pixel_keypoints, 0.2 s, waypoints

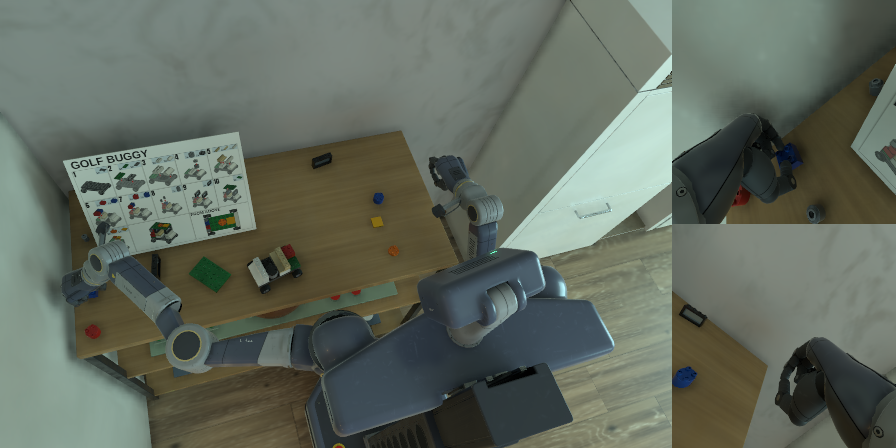R 273 -143 1373, -21 -3 98, -28 -96 -9, 0, tips 17 40 105, 19 51 107, 7 44 67, -10 42 60, -22 40 55. L -643 176 1268, -8 47 88, 98 -14 17, 7, tips 17 -31 107, 18 -63 108, 6 -44 74, -10 -41 66, -22 -39 59. Base. Camera 1268, 9 -47 -88

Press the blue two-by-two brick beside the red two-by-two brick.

R613418500t501502499i500498499m500500500r500500500l501500500 L237573500258597499251600501t501498498i501503498m500500498r500500497l501500498 B500500500
